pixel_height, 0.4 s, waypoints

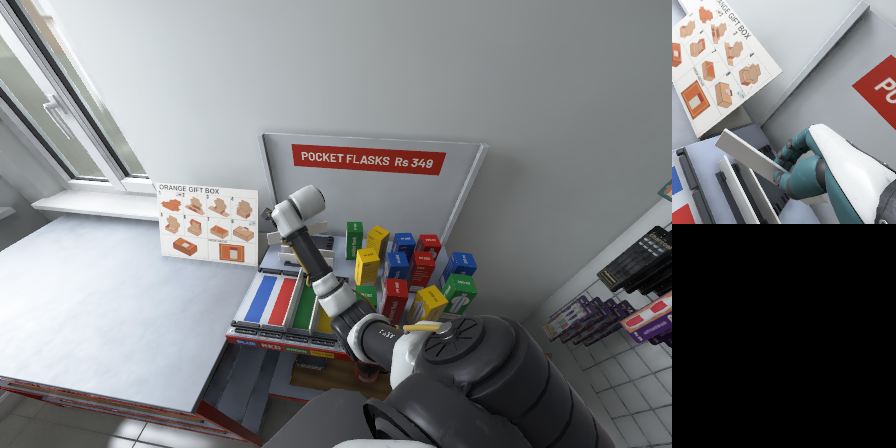R -126 500 564, -4 99 11, -35 -11 93, 1, tips 15 38 124, 23 54 125, 6 54 125, -10 43 56, -22 41 52. Base. Head -40 40. Camera 674, 0 65 76, 100 0 0

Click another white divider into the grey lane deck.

R281252144497441499499t501507498i499496499m499497498r500500500l501499501 B500500500 E501500
